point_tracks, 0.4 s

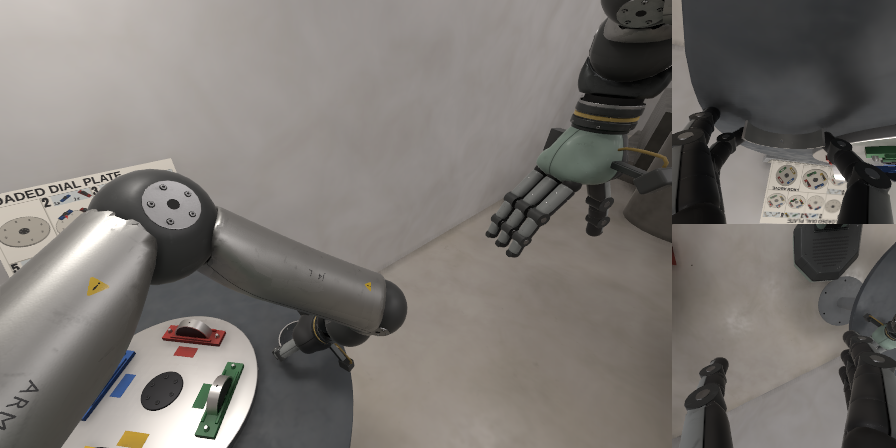R 307 11 424, 1 84 54, -98 10 -15, 126, tips 0 -75 145, 23 74 147, 0 74 147, -23 74 147. L -87 243 648, -46 40 79, -66 44 -61, 77, tips 0 49 145, 23 -78 145, 0 -46 147, -23 -78 145. Base. Camera 583, 0 -84 -55
0: (588.1, 148.4, 0.360)
1: (593.9, 225.4, 0.435)
2: (504.1, 235.9, 0.414)
3: (0.000, -0.075, 0.145)
4: (0.023, 0.074, 0.147)
5: (0.000, 0.074, 0.147)
6: (-0.023, 0.074, 0.147)
10: (318.3, 327.7, 0.553)
11: (277.9, 349.7, 0.619)
12: (311.2, 319.9, 0.678)
13: (0.000, 0.049, 0.145)
14: (0.023, -0.078, 0.145)
15: (0.000, -0.046, 0.147)
16: (-0.023, -0.078, 0.145)
base: (0.000, 0.000, 0.000)

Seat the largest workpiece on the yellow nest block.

0: (588.2, 148.4, 0.360)
1: (594.0, 225.4, 0.435)
2: (504.2, 236.0, 0.414)
10: (318.4, 330.1, 0.556)
11: (280.7, 349.2, 0.626)
12: (308.8, 323.9, 0.676)
13: (0.000, 0.046, 0.145)
14: (0.023, -0.088, 0.140)
15: (0.000, -0.041, 0.147)
16: (-0.023, -0.089, 0.140)
